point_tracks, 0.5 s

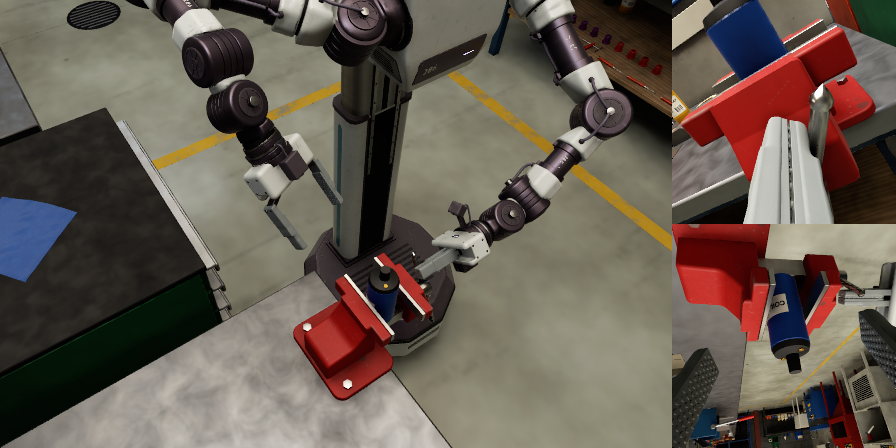R -32 -8 907, 52 74 43, 53 -67 51, 102. L 149 97 1004, -82 46 -35, -41 -3 91, 0. Camera 950, 1 -61 -79
0: (276.0, 162.4, 0.855)
1: (295.5, 243.4, 0.875)
2: (335.3, 195.2, 0.938)
10: (461.7, 244.7, 1.046)
11: (411.7, 274.3, 1.013)
12: (417.5, 275.6, 0.995)

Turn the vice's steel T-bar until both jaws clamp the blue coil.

0: (275.5, 162.2, 0.856)
1: (294.9, 243.2, 0.876)
2: (334.7, 195.1, 0.939)
10: (444.6, 260.6, 1.124)
11: (397.3, 288.1, 1.091)
12: (402.4, 289.6, 1.073)
